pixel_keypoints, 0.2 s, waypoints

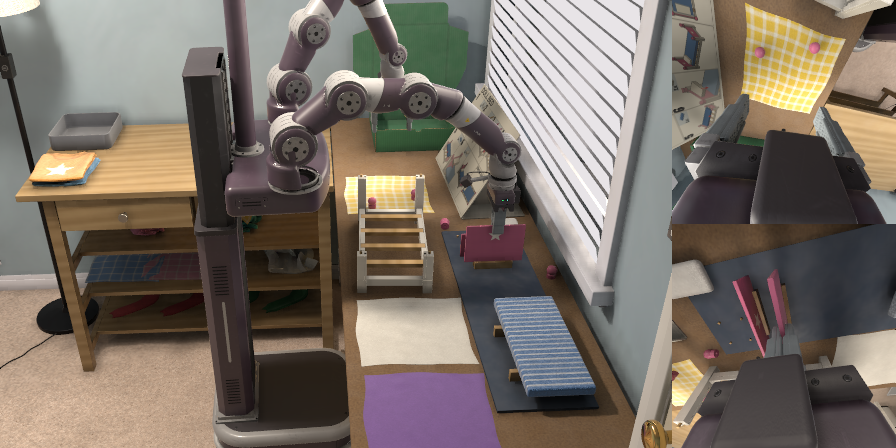R 416 11 1939, 2 87 50, 3 50 -87, 5. L 167 -292 2256, 2 87 50, -100 6 -7, 94. Base. Camera 1876, -2 -86 -50

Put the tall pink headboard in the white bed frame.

R663440498659499497660504500 L555297500535355500573352500 B500500500
